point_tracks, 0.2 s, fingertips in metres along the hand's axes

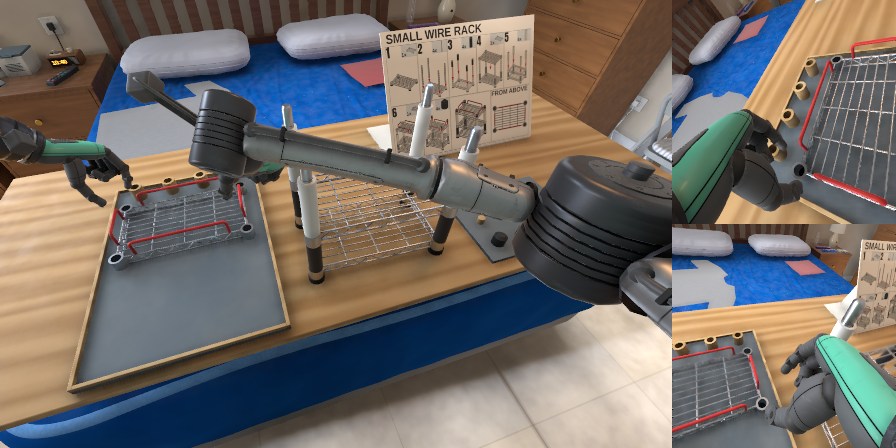R -159 -70 509, -41 48 78, 38 -69 62, 27, tips 15 17 125, 15 76 125, 6 44 74, -10 40 66, -21 39 60. L -450 -66 635, 13 73 68, -47 65 -60, 27, tips 15 -17 124, 15 -76 125, 7 -44 74, -10 -40 66, -21 -40 59. Base. Head 6 39. Camera 682, -1 -68 -73
0: (252.4, 127.1, 0.416)
1: (228.8, 189.2, 0.494)
2: (245.4, 171.6, 0.524)
3 thumb: (0.015, 0.017, 0.125)
4 index: (0.015, 0.076, 0.125)
5 middle: (0.006, 0.044, 0.074)
6 ring: (-0.010, 0.040, 0.066)
7 little: (-0.021, 0.039, 0.060)
10: (71.6, 136.6, 0.554)
11: (102.0, 197.6, 0.620)
12: (123.0, 183.9, 0.649)
13 thumb: (0.015, -0.017, 0.124)
14 index: (0.015, -0.076, 0.125)
15 middle: (0.007, -0.044, 0.074)
16 ring: (-0.010, -0.040, 0.066)
17 little: (-0.021, -0.040, 0.059)
base: (0.000, 0.000, 0.000)
head: (0.099, 0.684)

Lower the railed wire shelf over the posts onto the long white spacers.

0: (257.6, 156.1, 0.461)
1: (236.7, 208.1, 0.542)
2: (253.0, 191.5, 0.571)
10: (71.6, 136.6, 0.554)
11: (102.0, 197.5, 0.621)
12: (123.0, 183.8, 0.650)
